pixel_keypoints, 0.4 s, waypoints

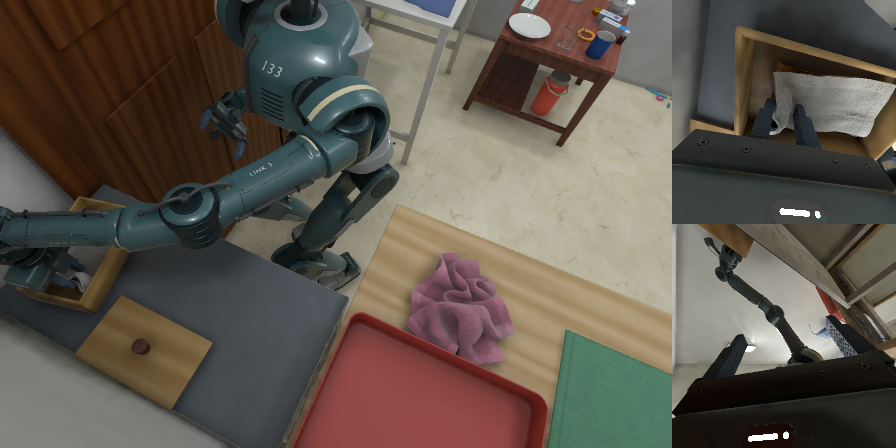R -309 -226 1033, 6 69 -72, 58 56 59, 110. L -531 103 769, -3 44 89, 21 -87 44, 28. Base. Camera 1567, 5 -50 -86

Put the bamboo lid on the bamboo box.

R392341500 L182520446229552448214585440 B500500500
